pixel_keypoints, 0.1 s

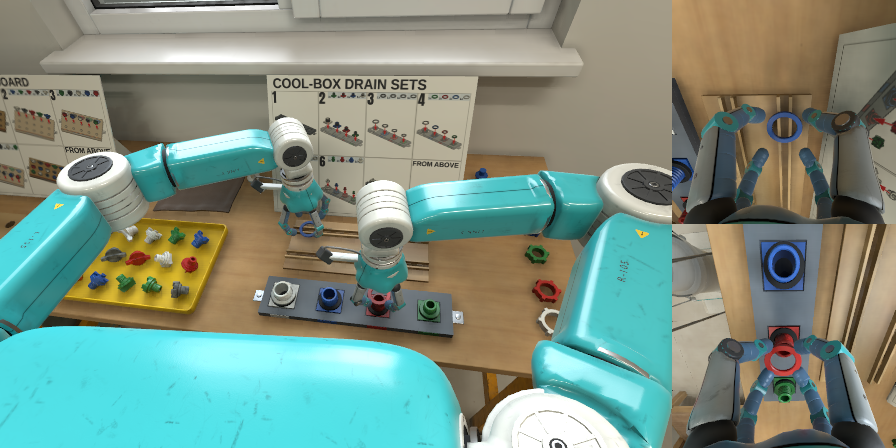R 76 121 618, 7 61 79, 81 -50 31, 35, tips 0 -25 123, 24 0 123, 0 23 123, -25 0 123. L -63 -3 767, 7 63 78, -58 -60 54, 57, tips 0 35 123, 35 0 123, 0 -35 123, -35 0 123. Base. Camera 630, -8 -62 -78

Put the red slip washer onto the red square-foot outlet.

R544546505533611508551592501t500504498i491500497m500494498r507500498 L463441505461482507481516502t500500500i500500500m500500500r500500500 B500500500
